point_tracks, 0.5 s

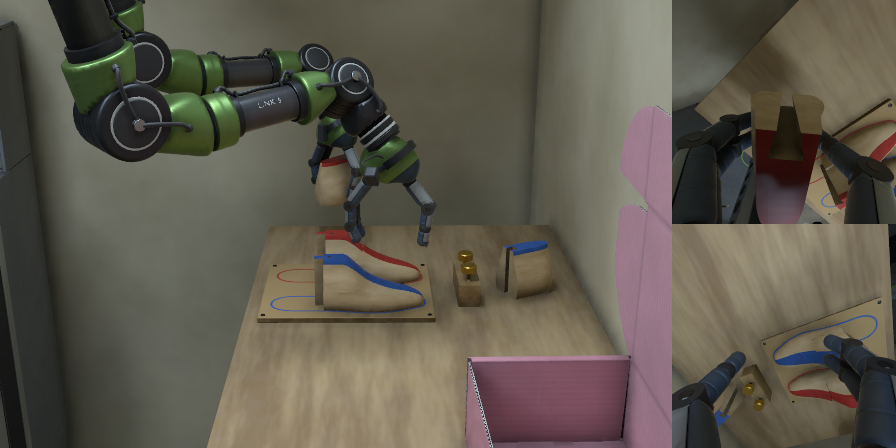R 83 15 1451, 3 94 34, -95 -8 30, 85, tips 0 -52 146, 12 51 147, -12 51 146. L 4 -69 1824, 2 94 34, 68 23 -70, 55, tips 0 36 145, 12 -36 147, -12 -35 147. Base. Camera 669, -2 -94 -34
0: (388.4, 157.7, 1.411)
1: (422.6, 235.7, 1.436)
2: (356.3, 230.0, 1.467)
3: (0.000, -0.052, 0.146)
4: (0.012, 0.051, 0.147)
5: (-0.012, 0.051, 0.146)
10: (335.6, 126.7, 1.783)
11: (350.4, 191.2, 1.798)
12: (324.2, 183.2, 1.850)
13: (0.000, 0.036, 0.145)
14: (0.012, -0.036, 0.147)
15: (-0.012, -0.035, 0.147)
base: (0.000, 0.000, 0.000)

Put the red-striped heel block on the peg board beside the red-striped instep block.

0: (389.2, 157.5, 1.410)
1: (422.7, 235.7, 1.436)
2: (356.5, 229.5, 1.467)
10: (309.8, 130.2, 1.653)
11: (314.6, 200.4, 1.665)
12: (309.1, 190.5, 1.721)
13: (0.000, 0.011, 0.137)
14: (0.012, -0.013, 0.142)
15: (-0.012, -0.013, 0.142)
